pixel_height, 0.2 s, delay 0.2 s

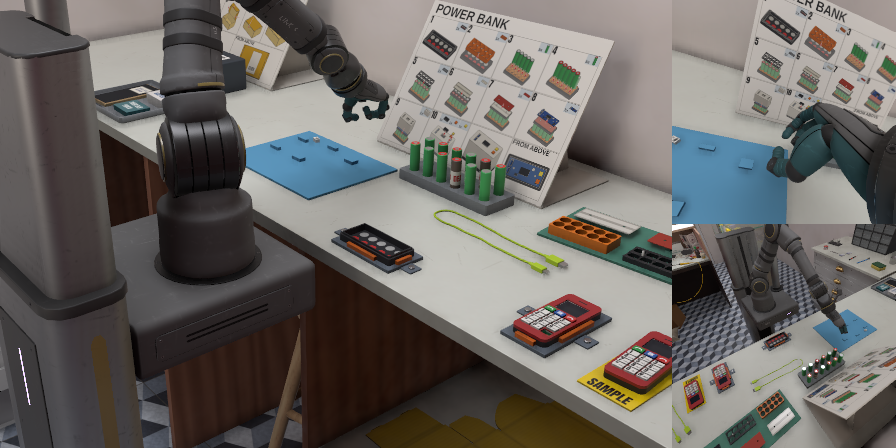R 49 541 1545, -16 90 41, 94 1 35, 8, tips 15 25 90, 15 54 92, 6 37 63. Base. Camera 640, 0 44 90, 100 0 0

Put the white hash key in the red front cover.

R327111082505505501501t500500501i499500500m500500500 B500500500
